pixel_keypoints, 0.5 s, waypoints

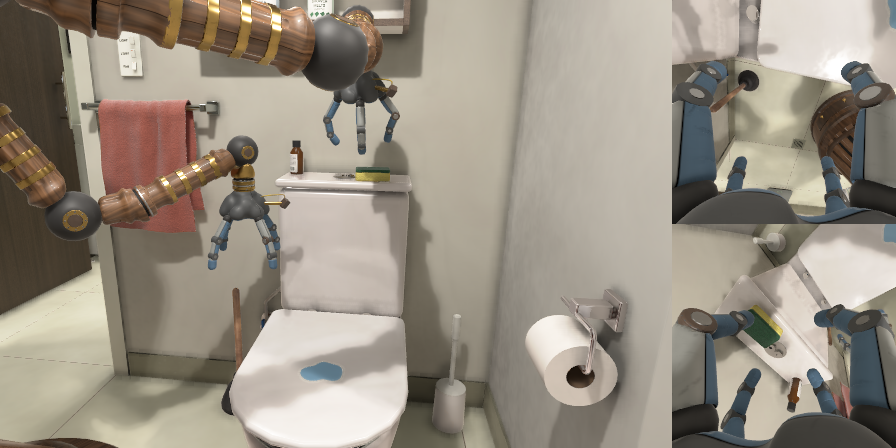R 69 -234 1171, 7 84 54, -100 4 7, 118, tips 0 -69 179, 69 0 179, 0 69 179, -69 0 179. L -249 83 1202, -1 97 25, 76 18 -63, 195, tips 0 110 179, 110 0 179, 0 -110 179, -110 0 179. Camera 592, 1 -97 -25

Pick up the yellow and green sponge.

R523304501549368500501372501t500500500i500500500m500500500r500500500 L409488503
